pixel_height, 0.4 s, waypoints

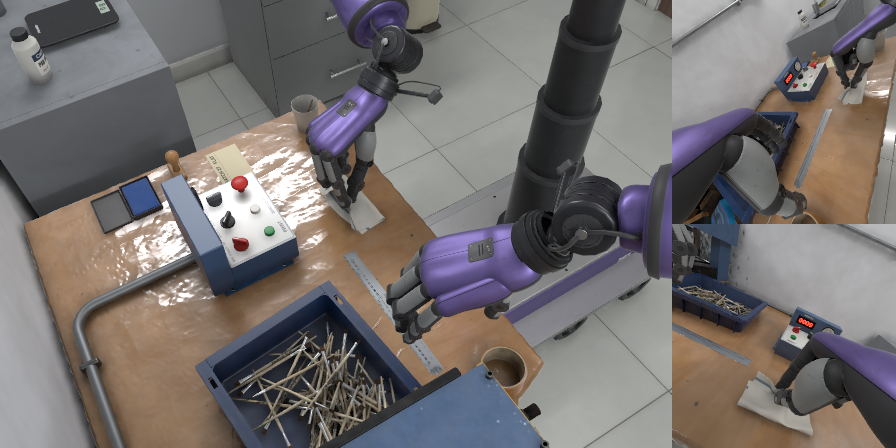R -33 1091 921, 0 96 -27, -86 -14 -48, 0, tips 22 70 218, 30 90 220, 11 79 109, -18 75 98, -39 74 89. L 152 972 564, 0 100 0, 100 0 -9, 112, tips 26 -13 218, 37 -151 219, 7 -151 219, -22 -152 213, -48 -156 191. Camera 1129, -4 79 61, 100 5 0

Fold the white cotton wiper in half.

R349196038500489500500t509538485i506462483m500499500r500500500l501500500 L451306157500500500499t500501500i500500500m500500500r500500500l500500500
